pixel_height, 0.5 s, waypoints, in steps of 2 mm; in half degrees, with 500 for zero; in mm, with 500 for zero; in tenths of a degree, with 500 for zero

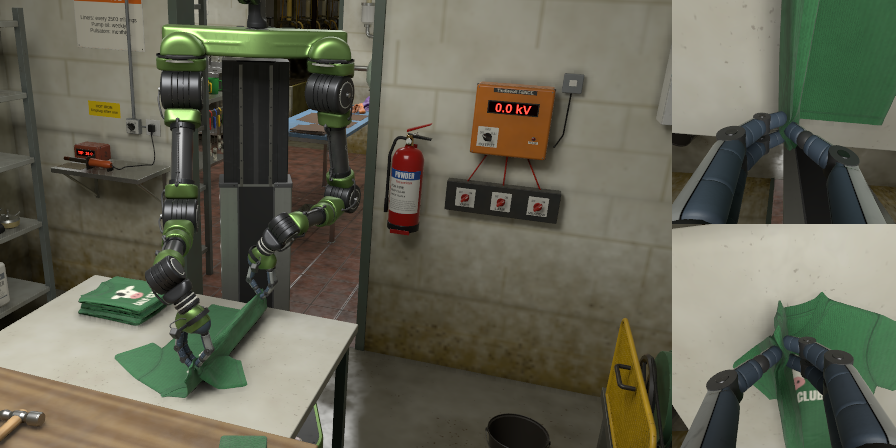R -321 877 1400, 0 100 0, -95 0 30, 0, tips 0 -11 145, 12 6 147, -12 7 147. L -194 875 1803, 0 100 0, -96 0 30, 0, tips 0 9 145, 12 -5 147, -12 -5 147. Base. Camera 1768, 1 33 94, 100 -4 0

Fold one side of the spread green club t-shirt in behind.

R181346461500500500499t500526485i500480489m500480489 L251281462500500500500t500476486i500520489m500520490 B500500500
